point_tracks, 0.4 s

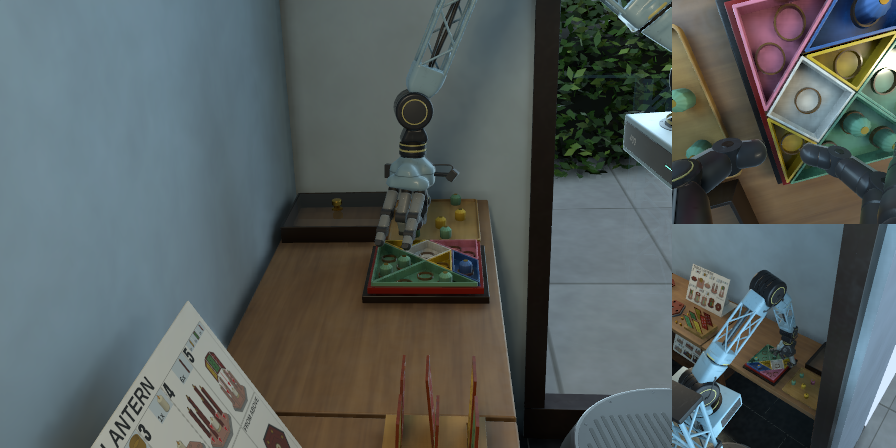R 173 16 1771, 2 95 30, -42 28 -86, 33, tips 0 -30 158, 30 123 158, 0 27 160, -30 124 157. Base. Camera 1551, -6 -93 -37
0: (411.7, 178.7, 1.735)
1: (415.3, 226.9, 1.794)
2: (407.5, 233.7, 1.748)
3: (0.000, -0.030, 0.158)
4: (0.030, 0.123, 0.158)
5: (0.000, 0.027, 0.160)
6: (-0.030, 0.124, 0.157)
base: (0.000, 0.000, 0.000)

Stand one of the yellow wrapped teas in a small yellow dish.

0: (431.4, 163.2, 1.833)
1: (434.6, 209.5, 1.891)
2: (426.3, 215.3, 1.847)
4: (0.030, 0.124, 0.157)
